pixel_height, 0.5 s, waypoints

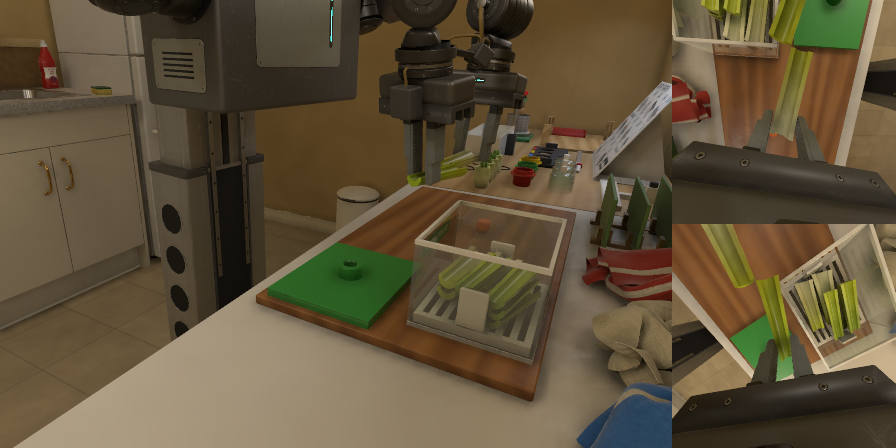R 118 139 570, 10 99 9, 65 0 -76, 19. L 220 139 709, -9 99 -10, -77 0 64, 32. Base. Camera 318, 1 35 94, 100 -3 0

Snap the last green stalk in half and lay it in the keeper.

R476193178499486499495 L487171177499498500496 B500500500
